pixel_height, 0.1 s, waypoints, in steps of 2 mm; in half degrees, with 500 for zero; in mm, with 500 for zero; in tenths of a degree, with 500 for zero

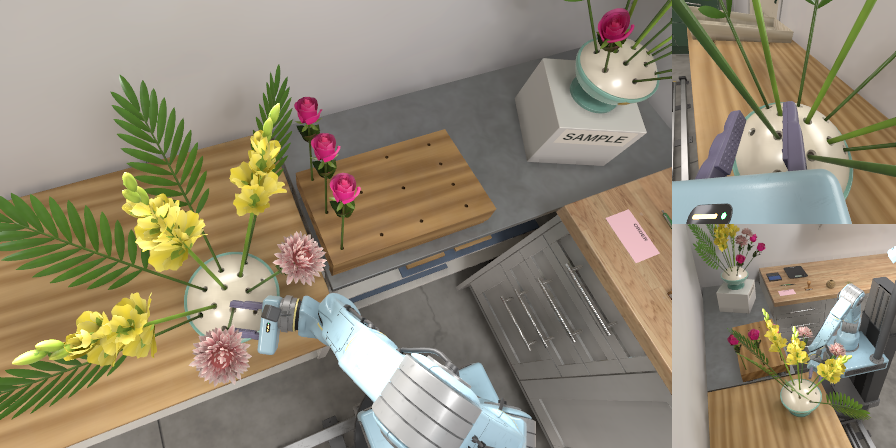R -137 792 155, -99 6 12, 9 -41 91, 41. Base. Camera 1793, 6 92 39, 100 -7 0

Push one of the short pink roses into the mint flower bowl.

R259310514499500499500 B500500500
